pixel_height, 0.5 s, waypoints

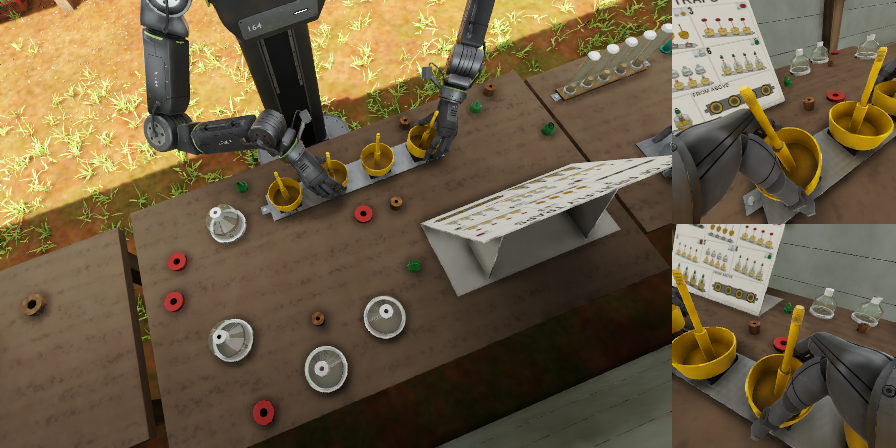R -71 792 452, 47 85 22, 43 0 -90, 81, tips 14 -15 102, 18 83 106, 3 79 106, -10 78 102, -23 79 90. L 160 790 540, -52 85 -11, -20 0 98, 81, tips 12 14 102, 17 -85 106, 3 -78 106, -11 -77 102, -23 -77 91. Base. Camera 841, -8 92 38, 100 8 0

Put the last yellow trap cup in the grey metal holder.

R333176048500500500488t500515504i499493502m500493500r500500500 L421141054500500500487t501486504i500508502m500507500r500500500l500499499 B500500500
